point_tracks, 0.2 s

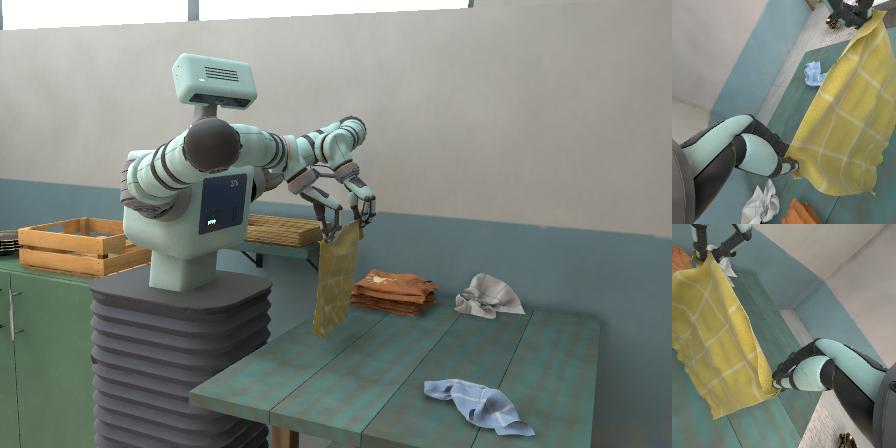R -21 28 1351, -3 99 16, 100 4 -8, 0, tips 14 41 104, 19 48 105, 3 42 105. L 65 -3 1542, 3 96 28, -77 -15 62, 0, tips 13 -32 105, 17 -42 105, 4 -39 105. Base. Camera 1324, 3 -99 -16
0: (326.6, 180.6, 1.332)
1: (320.7, 235.8, 1.352)
2: (329.9, 236.2, 1.351)
3: (0.014, 0.041, 0.104)
4: (0.019, 0.048, 0.105)
5: (0.003, 0.042, 0.105)
10: (360.2, 174.2, 1.508)
11: (358.1, 221.3, 1.548)
12: (364.6, 222.5, 1.536)
13: (0.013, -0.032, 0.105)
14: (0.017, -0.042, 0.105)
15: (0.004, -0.039, 0.105)
base: (0.000, 0.000, 0.000)

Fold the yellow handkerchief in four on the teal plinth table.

0: (326.8, 180.5, 1.332)
1: (320.8, 235.7, 1.352)
2: (330.0, 236.1, 1.350)
3: (0.014, 0.049, 0.101)
4: (0.018, 0.043, 0.103)
5: (0.004, 0.039, 0.103)
10: (360.6, 174.0, 1.507)
11: (358.2, 221.1, 1.548)
12: (364.8, 222.4, 1.535)
13: (0.014, -0.044, 0.102)
14: (0.017, -0.034, 0.102)
15: (0.003, -0.036, 0.103)
